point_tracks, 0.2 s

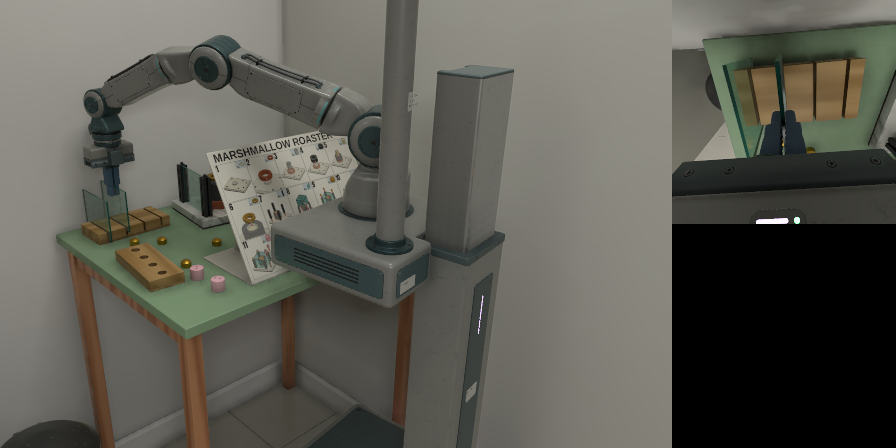R -567 -85 1545, -3 93 37, 70 -25 67, 3. Base. Camera 617, 2 -93 -37
0: (106.9, 143.5, 1.501)
1: (107.8, 190.5, 1.537)
2: (116.5, 188.6, 1.553)
base: (0.000, 0.000, 0.000)

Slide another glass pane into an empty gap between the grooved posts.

0: (107.5, 128.4, 1.489)
1: (109.1, 176.0, 1.526)
2: (116.6, 174.4, 1.540)
